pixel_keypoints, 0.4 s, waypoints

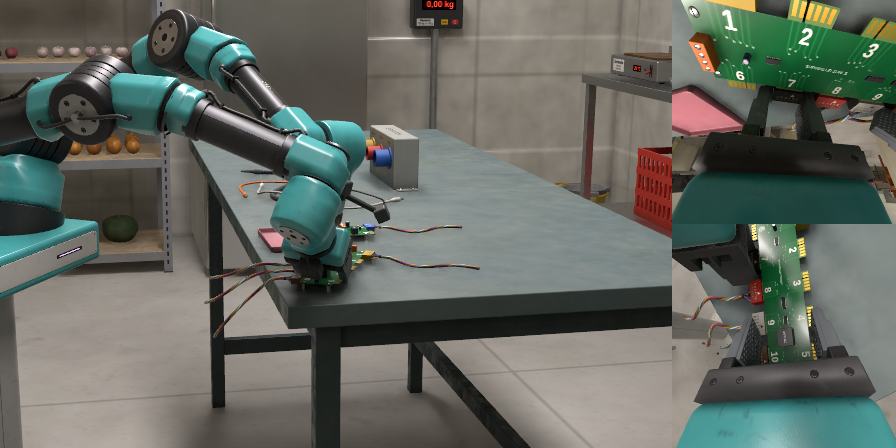R -19 67 1781, 14 43 89, 96 16 -23, 61. L -39 49 1897, -20 94 27, -28 21 -94, 34. Camera 487, 1 -98 -22

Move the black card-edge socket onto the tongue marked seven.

R477494503466537503512549503 L493420498475527497485516498
